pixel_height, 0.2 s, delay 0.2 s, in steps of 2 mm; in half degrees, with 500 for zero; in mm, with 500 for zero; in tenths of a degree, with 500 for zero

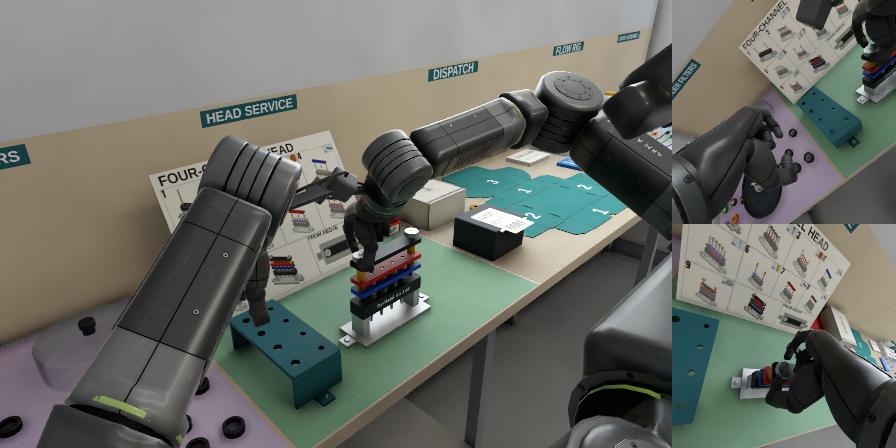R 28 394 687, 0 100 0, -26 0 96, 18, tips 24 24 106, 21 71 107, 7 44 67, -10 42 59, -22 40 53. L -118 336 477, 0 100 0, 51 0 -86, 16, tips 17 -25 106, 17 -69 107, 6 -43 74, -10 -41 66, -22 -39 60. Base. Camera 1390, -2 43 90, 100 4 0

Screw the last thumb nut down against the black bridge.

R361261497500452500504t493497500i497502500m500500505r500499505l501499505 L246311527500500500501t500500500i500500500m500500500r500500500l500500500
